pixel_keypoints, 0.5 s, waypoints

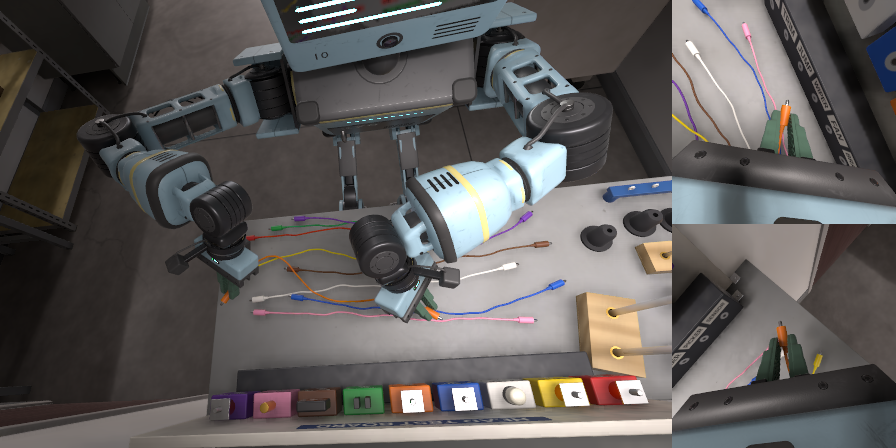R -211 130 647, -15 74 65, -83 -46 32, 12. L 168 157 599, 52 60 60, -55 78 -30, 12. Base. Camera 734, -14 -40 -91

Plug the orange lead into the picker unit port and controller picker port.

R417547484432616481422613472 L557544444571618450580608438 B500500500
